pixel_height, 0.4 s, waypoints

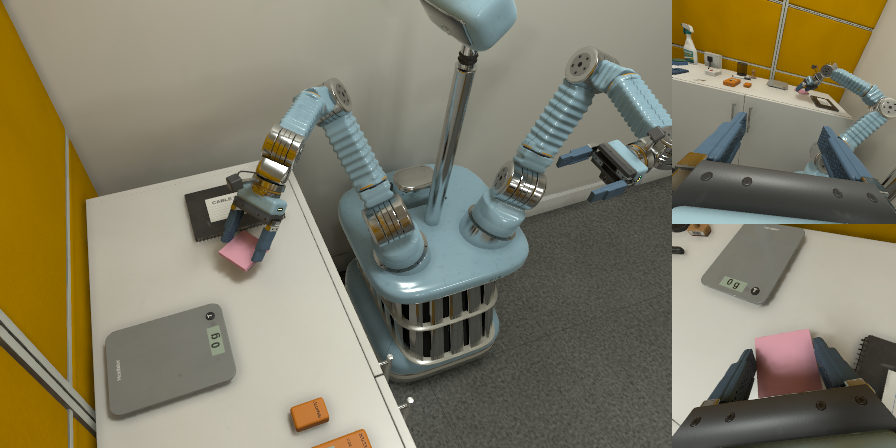R -188 811 655, -40 75 -54, -80 0 59, 75. L 504 706 755, -94 7 -34, -34 -5 94, 94. Camera 872, 0 75 66, 100 -1 0

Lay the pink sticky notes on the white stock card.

R232199076500550500497 L578176165
